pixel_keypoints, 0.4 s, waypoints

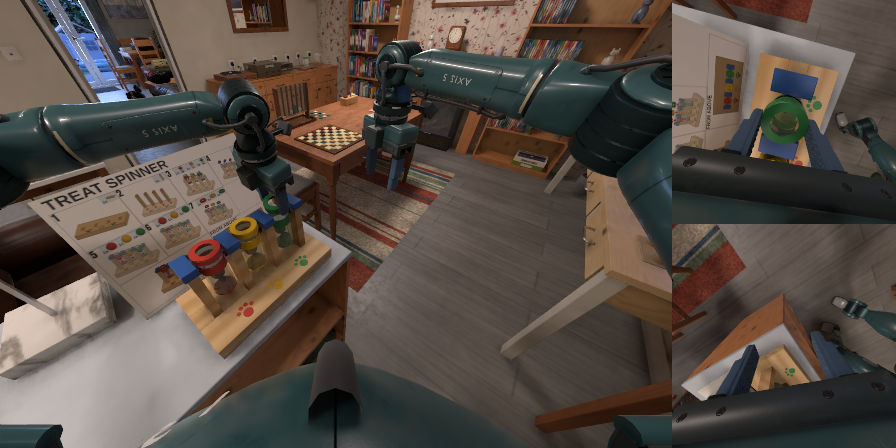R 103 -110 512, 0 74 67, 51 58 -63, 66. L -138 -48 498, -1 60 80, 78 51 -37, 52. Base. Camera 1345, 0 -74 -67

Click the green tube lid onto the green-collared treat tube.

R553345500 L425393549448476511429460514 B500500500
